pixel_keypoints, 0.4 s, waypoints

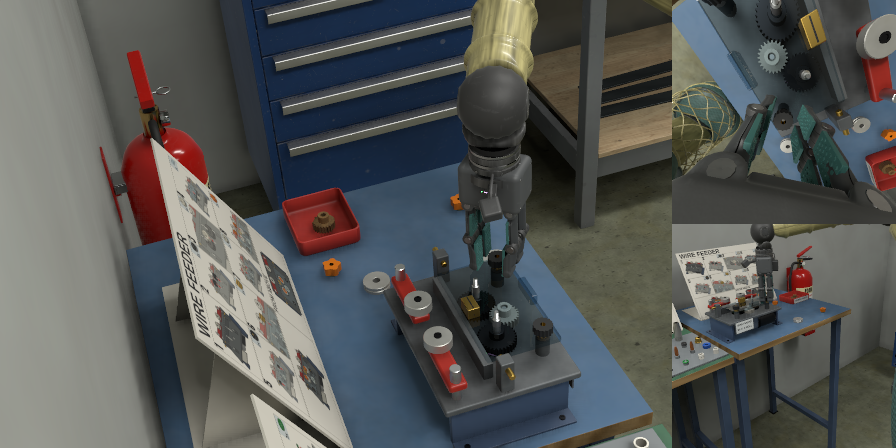R 212 37 1360, 11 79 61, -88 -20 42, 32. Camera 1009, -11 -79 -61

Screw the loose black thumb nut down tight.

R657430500676531512641550487
